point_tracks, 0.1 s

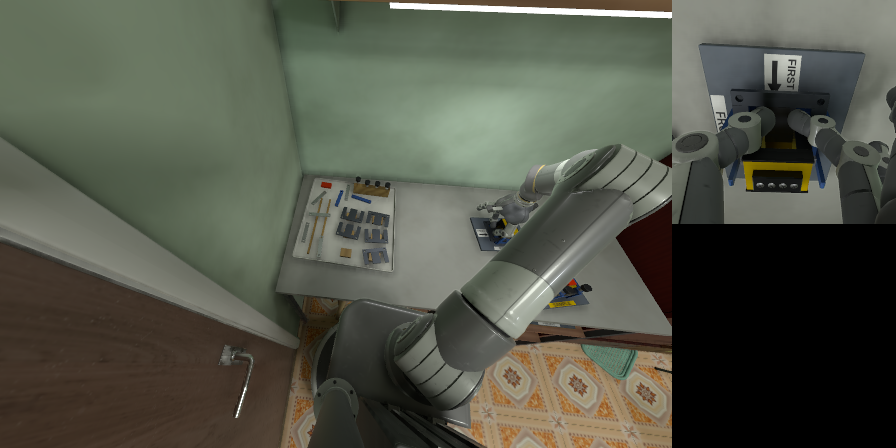R 651 13 913, 8 53 85, 3 -85 53, 11, tips 0 -21 176, 30 100 174, 0 14 179, -30 99 174. Base. Camera 835, 0 -53 -85
0: (512.1, 209.1, 0.811)
1: (496.0, 229.5, 0.905)
2: (493.3, 222.9, 0.921)
3: (0.000, -0.021, 0.176)
4: (0.030, 0.100, 0.174)
5: (0.000, 0.014, 0.179)
6: (-0.030, 0.099, 0.174)
base: (0.000, 0.000, 0.000)

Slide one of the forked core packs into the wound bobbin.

0: (512.1, 208.9, 0.812)
1: (496.4, 230.3, 0.903)
2: (493.0, 221.9, 0.924)
3: (0.000, -0.027, 0.176)
4: (0.030, 0.107, 0.170)
5: (0.000, 0.017, 0.179)
6: (-0.030, 0.106, 0.170)
